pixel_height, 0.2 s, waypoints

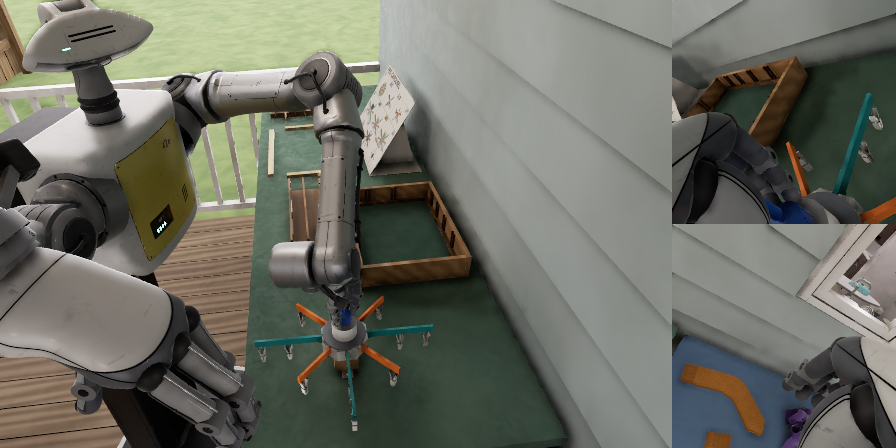R -139 305 196, 0 100 0, 99 0 -17, 104, tips 9 -10 133, 25 112 135, 7 113 135, -11 113 131. L -9 701 642, 0 100 0, -58 0 -82, 22, tips 15 -28 134, 25 -65 136, 6 -66 135, -11 -60 131. Base. Camera 852, -2 59 80, 100 4 0

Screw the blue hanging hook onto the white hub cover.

R165400547500500500500 L344312151500500500485t498491498i500505498m500502499 B500500500
